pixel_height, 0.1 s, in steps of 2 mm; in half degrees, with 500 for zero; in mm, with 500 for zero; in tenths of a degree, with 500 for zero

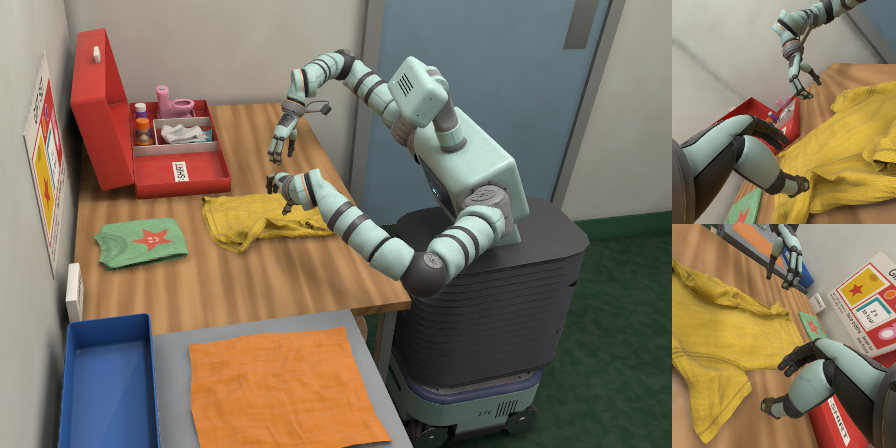R -81 801 1541, 0 100 0, -53 0 -85, 42, tips 12 12 104, 18 66 105, 3 67 105. L -75 789 1297, -22 91 36, 48 42 -77, 50, tips 13 -9 105, 17 -71 106, 3 -72 105. Base. Camera 1671, 4 55 84, 100 -7 0

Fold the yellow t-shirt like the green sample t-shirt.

R283156435500500500501t500501500i500500500m500500500 L274203439494489494496t500496500i500503500m500502500 B500500500
